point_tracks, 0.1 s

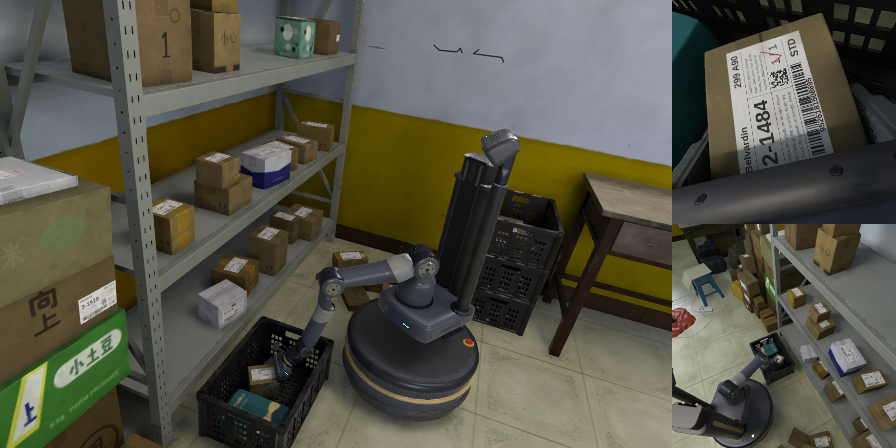R -301 655 1833, -77 63 11, -27 -47 84, 110. Camera 1517, 12 -88 -45
0: (285.3, 360.5, 1.821)
1: (266.0, 389.6, 1.779)
2: (262.0, 366.0, 1.888)

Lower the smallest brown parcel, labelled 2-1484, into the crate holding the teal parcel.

0: (285.3, 360.3, 1.820)
1: (266.0, 389.4, 1.778)
2: (261.9, 365.8, 1.887)
